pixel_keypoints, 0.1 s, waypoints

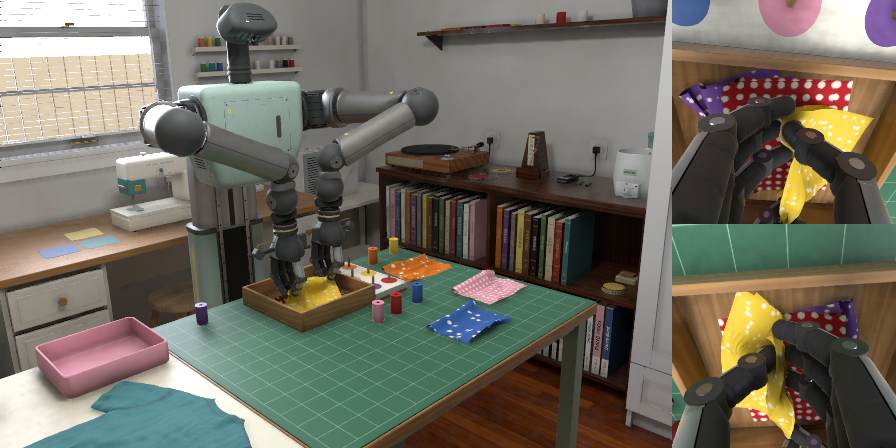R -111 162 1518, 7 95 30, -68 -17 71, 0, tips 0 -12 145, 23 0 145, 0 6 147, -23 1 145. L -19 132 1609, 0 97 23, 68 17 -71, 0, tips 0 8 145, 23 -1 145, 0 -9 148, -23 2 145. Base. Camera 624, -4 -96 -27

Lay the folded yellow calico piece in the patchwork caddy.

R450531503455598505452596502t500508497i500500500m500493497r500500500 L491510503493577503488574503t500492496i500499501m500509497r500501500 B500500500
